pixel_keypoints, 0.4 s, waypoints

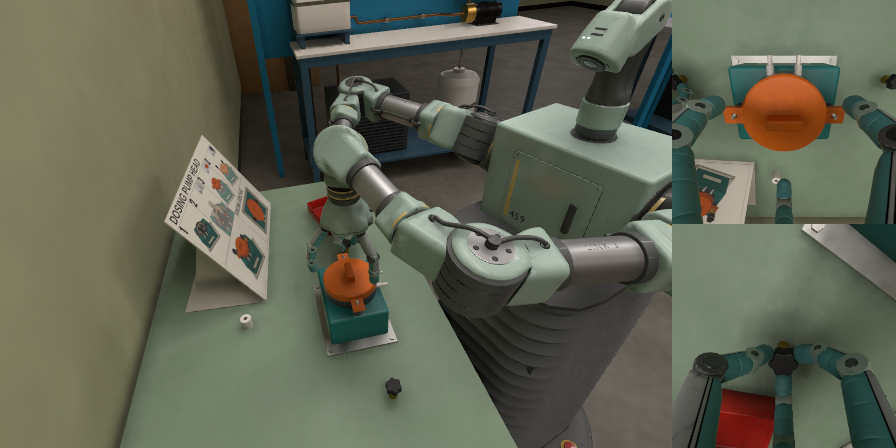R 24 48 984, 7 80 60, -98 17 -11, 24, tips 0 -20 146, 17 10 146, -17 10 146. L 25 71 740, 7 79 60, 65 42 -63, 125, tips 0 71 147, 61 -35 147, -61 -35 147. Base. Camera 669, -7 -79 -60

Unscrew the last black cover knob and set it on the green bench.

R506470500t500499500i500501500m500501500 L509492517538592514488537517t500500500i500500500m500500500 B500500500
